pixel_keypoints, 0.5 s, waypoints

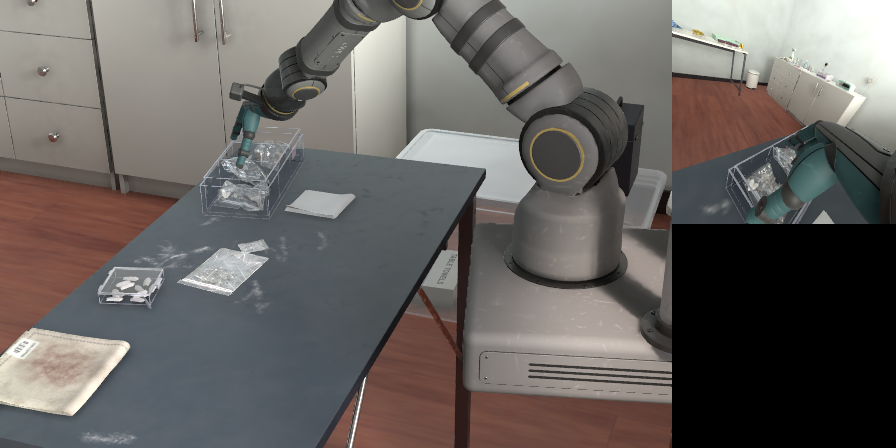R -156 -121 1696, -42 82 40, -18 -50 85, 60, tips 13 -11 103, 13 88 104, 6 37 63. Base. Camera 754, -3 -89 -45

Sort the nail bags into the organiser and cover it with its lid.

R469284542418371547430347544t500500500i500501499m500500500 B500500500
